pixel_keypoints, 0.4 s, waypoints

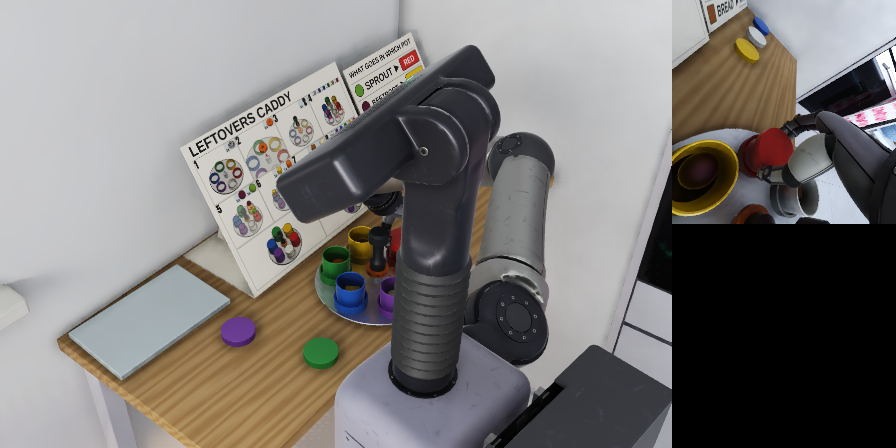R 126 25 1420, 0 79 62, 89 -29 36, 51, tips 13 8 104, 19 72 105, 4 71 105, -8 36 47. Base. Camera 950, 0 -79 -61

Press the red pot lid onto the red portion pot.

R569442502554527503579514499t500504500i500498500m500498500r500500500 B500500500
